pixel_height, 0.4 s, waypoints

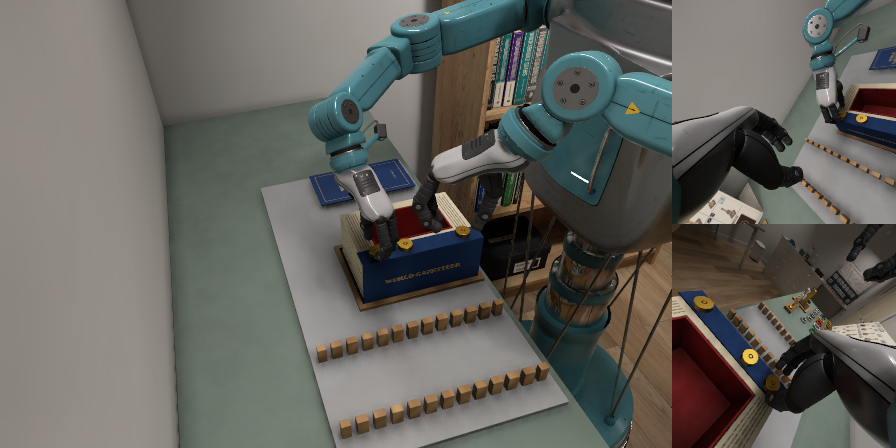R 36 607 681, 0 100 0, 43 0 -90, 35, tips 15 21 124, 23 72 126, 7 72 125. L 132 437 527, 0 100 0, 99 0 -16, 35, tips 16 -22 124, 24 -72 126, 7 -72 125. Base. Camera 748, -3 64 77, 100 5 0

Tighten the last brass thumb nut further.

R376246130500500500501t499500500i500500500m500500500 L456219311500501499501t500500500i500500500m500500500 B500500500
